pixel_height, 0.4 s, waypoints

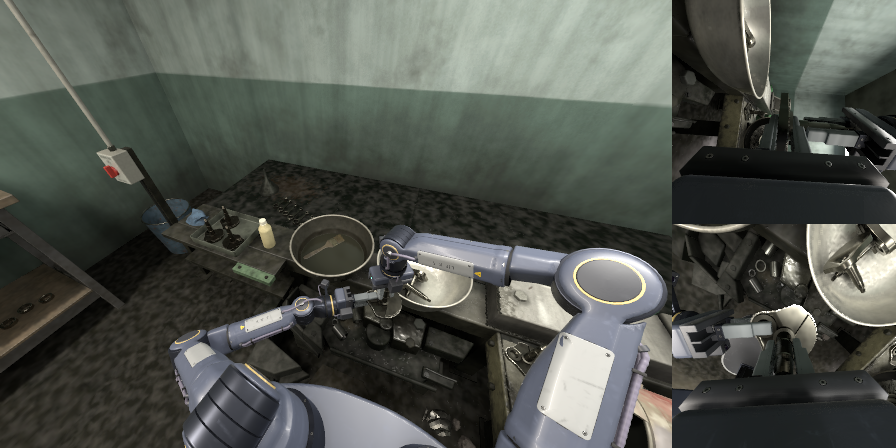R 141 613 365, 0 100 0, 98 0 21, 24. L 109 661 378, 98 0 18, 0 -100 0, 16. Base. Head 18 42. Camera 870, -1 67 74, 100 1 0

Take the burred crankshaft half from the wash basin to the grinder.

R384292261500500500476 L372297211500501500530 B500500500 E500500
